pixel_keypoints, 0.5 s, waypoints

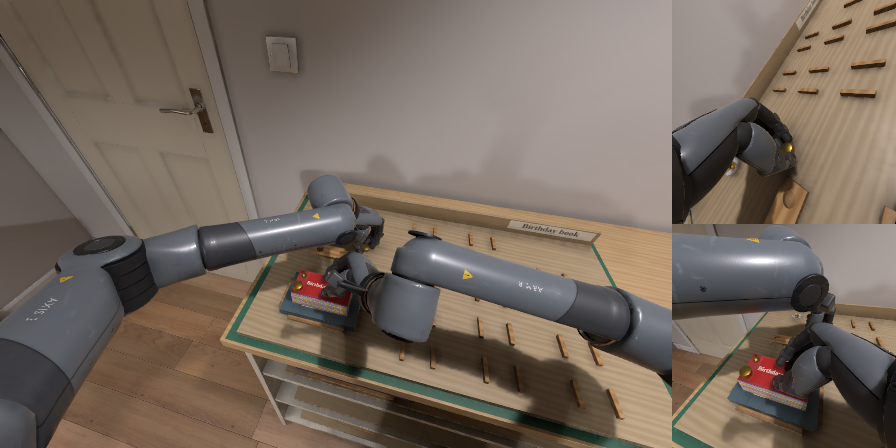R -12 119 556, -59 47 65, 26 -66 71, 14, tips 17 32 124, 25 62 124, 6 63 124, -13 40 66. L 77 54 719, 0 73 68, -77 43 -47, 14, tips 17 -30 123, 25 -62 125, 6 -60 125, -13 -40 66. Base. Camera 559, 0 -73 -68

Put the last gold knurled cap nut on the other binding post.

R534555505490602500496577507t500500500i500500500m500502502r500500501 L533477503526533507532528498t501488496i500505498m500505498r500500497 B500500500
